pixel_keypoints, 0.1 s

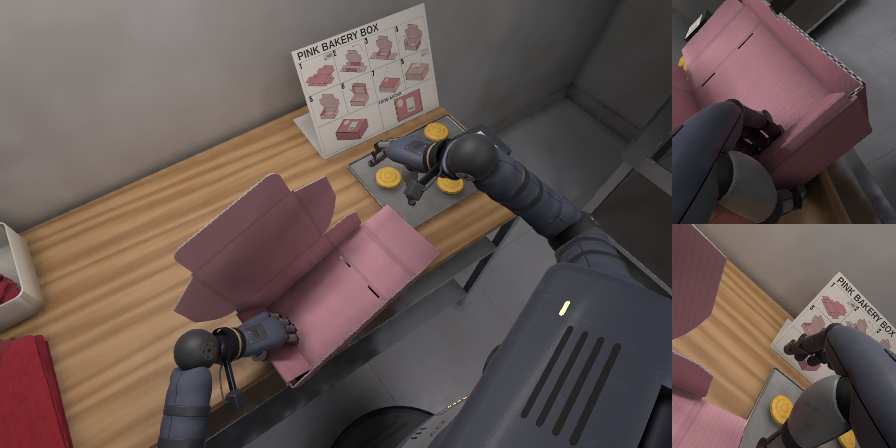R 115 -89 854, -10 42 90, -64 -73 27, 96, tips 15 -12 123, 20 104 125, 4 106 126, -13 107 121, -28 104 102. L -122 268 900, 10 48 87, -84 50 -18, 31, tips 15 -25 124, 21 -76 124, 4 -66 124, -12 -70 122, -27 -77 109. Base. Camera 1728, 0 -54 -84

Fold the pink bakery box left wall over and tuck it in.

R570381500t500501500i500502500m500499500r500500500l500500500 L421670498434694503447679496t502474491i500515498m500506498r500504499l500502500 B500500500
